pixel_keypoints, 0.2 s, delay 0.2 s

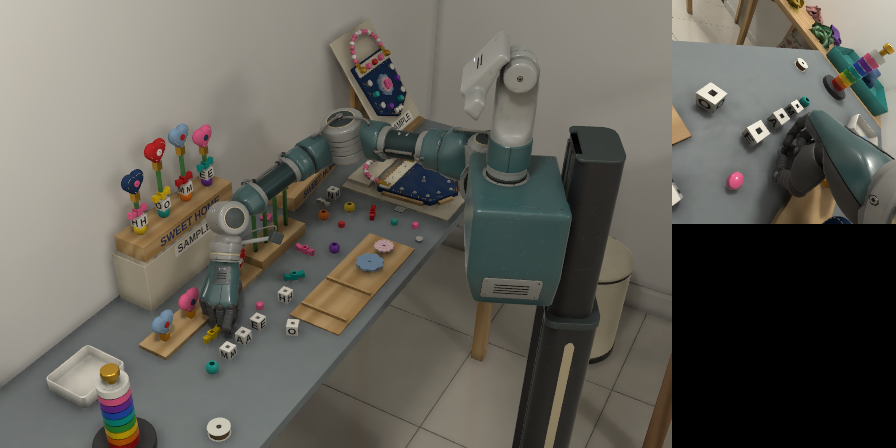R -214 208 1723, 1 82 57, -11 57 -81, 6, tips 18 32 106, 18 62 108, 7 44 67, -10 40 60, -21 40 54. Base. Camera 1155, 0 -82 -57

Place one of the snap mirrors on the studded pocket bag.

R397556497402621496400631499t500502499i500497499m500500499r500501500l500501499
